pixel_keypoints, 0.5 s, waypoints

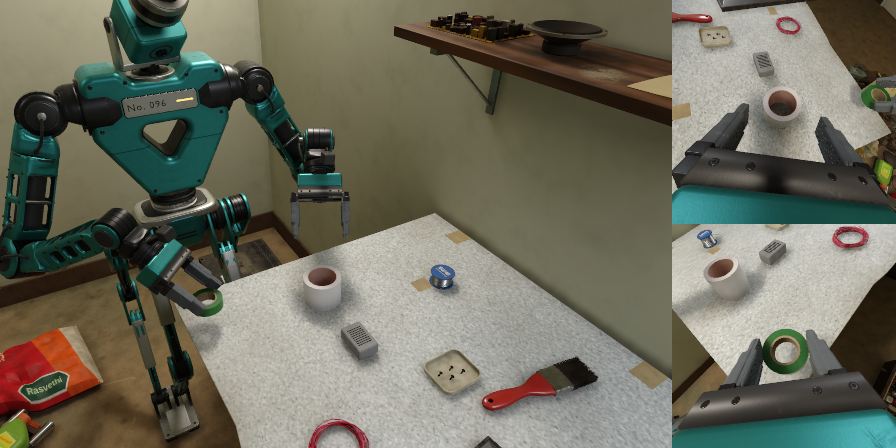R -252 140 915, 74 63 23, -20 53 -82, 60. L -32 16 998, 3 97 -26, -100 2 -5, 94. Camera 694, 1 -83 -55

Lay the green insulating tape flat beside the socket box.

R381610399441649399427696398 L483430500
